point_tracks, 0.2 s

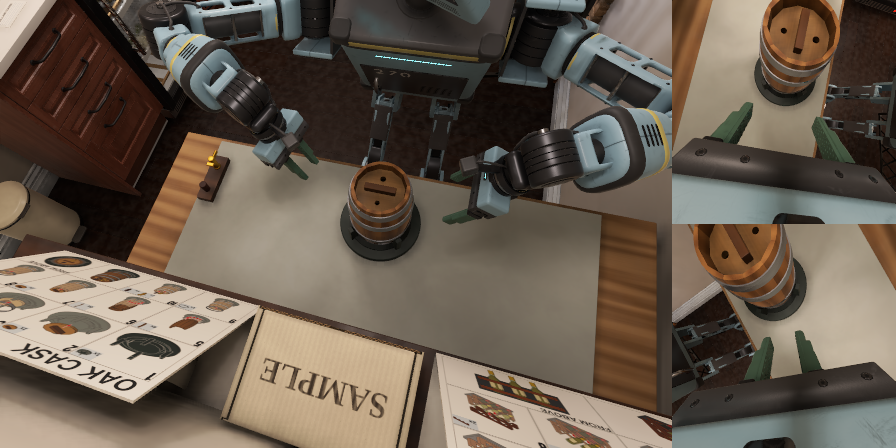R -63 -125 803, 48 46 74, -53 83 -17, 32. L 233 -52 723, -39 20 90, 26 -91 32, 84. Base. Camera 929, -11 -35 -93
0: (272.9, 130.2, 0.714)
1: (312.6, 156.4, 0.808)
2: (299.8, 175.4, 0.799)
10: (501.8, 177.7, 0.615)
11: (457.5, 173.8, 0.739)
12: (449.0, 220.7, 0.706)
base: (0.000, 0.000, 0.000)

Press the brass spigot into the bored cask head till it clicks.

0: (256.0, 127.0, 0.744)
1: (294.3, 155.2, 0.839)
2: (278.4, 171.2, 0.834)
10: (519.0, 184.1, 0.615)
11: (472.1, 179.1, 0.740)
12: (464.1, 226.2, 0.707)
